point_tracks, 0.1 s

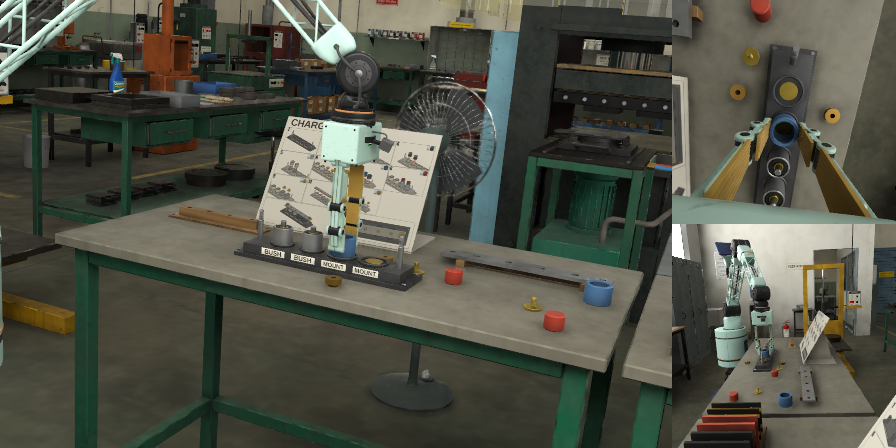R 16 27 1662, -8 97 23, -44 17 -88, 52. Base. Camera 481, 8 -97 -23
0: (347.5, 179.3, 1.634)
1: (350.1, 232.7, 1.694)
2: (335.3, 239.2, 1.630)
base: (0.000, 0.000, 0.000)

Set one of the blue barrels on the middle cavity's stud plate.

0: (347.2, 180.8, 1.635)
1: (349.0, 234.5, 1.690)
2: (336.2, 240.2, 1.635)
